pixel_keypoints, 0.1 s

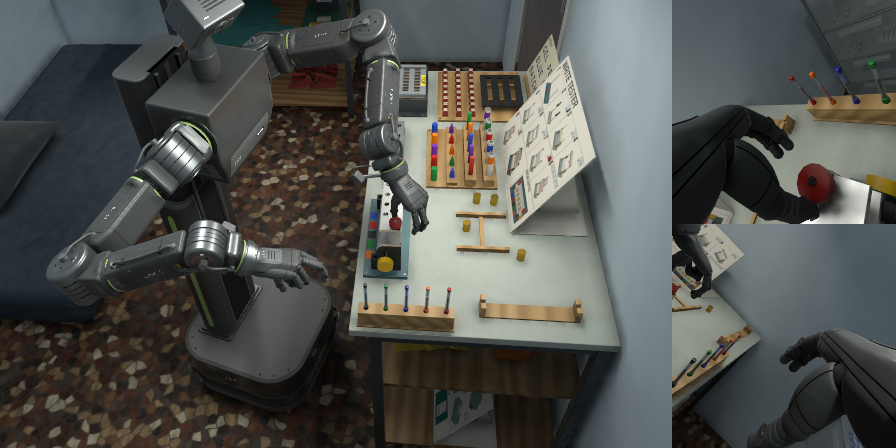R -63 107 1145, 41 62 67, 91 -31 -27, 71, tips 13 -3 105, 20 81 105, 5 81 106, -8 34 56, -18 33 50. L 163 -2 1386, 7 68 73, -69 -50 53, 50, tips 14 -2 104, 20 -65 106, 6 -65 105, -8 -34 56, -18 -33 50. Base. Camera 1190, -7 -69 -72

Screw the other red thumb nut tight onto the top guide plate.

R435528500443595501488573499t500500500i500501501m500500500l500500500 L575448492564495491584515494t494490500i500500500m500500500l500500500 B500500500
